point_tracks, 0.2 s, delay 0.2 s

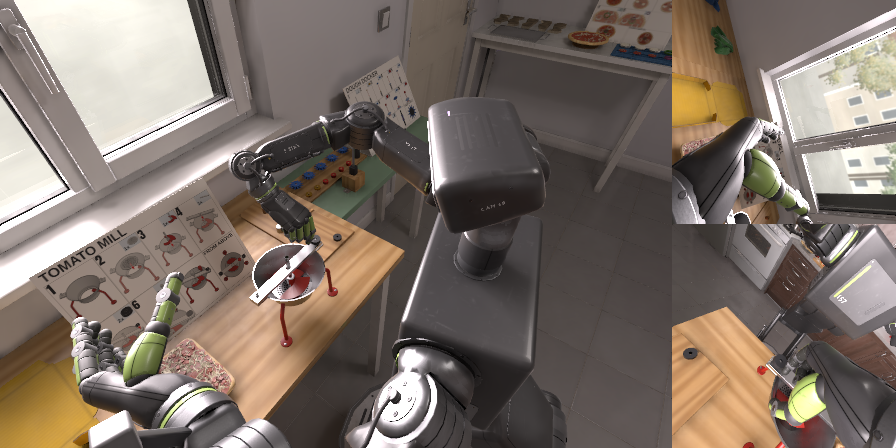R -94 31 916, 3 71 70, 90 29 -33, 25, tips 15 19 124, 14 75 125, 6 44 74, -10 40 66, -22 39 59. L -224 89 396, -29 -73 62, 89 -45 -11, 96, tips 15 12 123, 21 -106 124, 4 -106 125, -13 -107 122, -28 -104 102. Base. Camera 841, -3 -71 -70
0: (292.1, 199.1, 0.832)
1: (289.7, 232.9, 0.924)
2: (305.2, 238.3, 0.909)
3: (0.015, 0.019, 0.124)
4: (0.014, 0.075, 0.125)
5: (0.006, 0.044, 0.074)
6: (-0.010, 0.040, 0.066)
7: (-0.022, 0.039, 0.059)
10: (120.0, 424.9, 0.322)
11: (172.5, 282.7, 0.389)
12: (84.1, 328.5, 0.403)
13: (0.015, 0.012, 0.123)
14: (0.021, -0.106, 0.124)
15: (0.004, -0.106, 0.125)
16: (-0.013, -0.107, 0.122)
17: (-0.028, -0.104, 0.102)
base: (0.000, 0.000, 0.000)

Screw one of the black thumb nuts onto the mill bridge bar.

0: (293.0, 195.5, 0.841)
1: (290.7, 229.2, 0.933)
2: (306.0, 234.5, 0.918)
3: (0.015, 0.020, 0.124)
4: (0.015, 0.074, 0.125)
5: (0.006, 0.044, 0.073)
7: (-0.022, 0.039, 0.060)
10: (120.2, 424.7, 0.322)
11: (172.8, 282.5, 0.390)
12: (84.2, 328.3, 0.402)
